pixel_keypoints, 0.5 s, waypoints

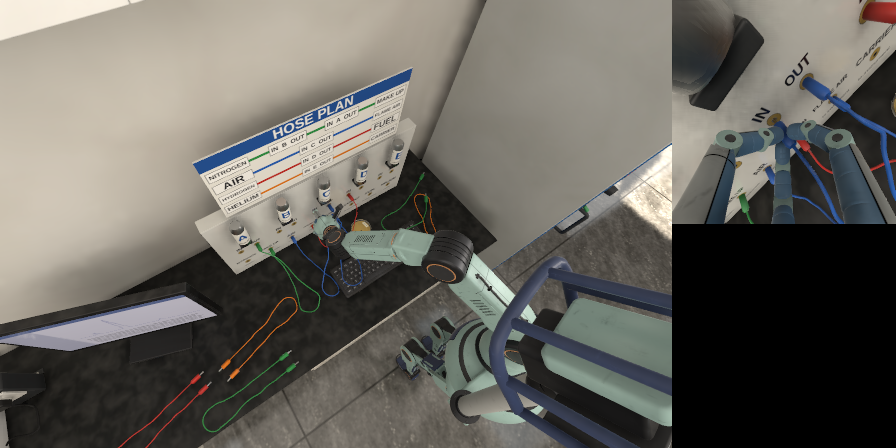R -66 -23 1195, -32 -35 88, 48 74 47, 8, tips 0 -9 142, 12 5 143, -12 5 143. Base. Camera 1216, 1 -46 -89

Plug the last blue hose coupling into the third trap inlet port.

R490505504480486506482490501t500500501i481495490m518496490 B500500500
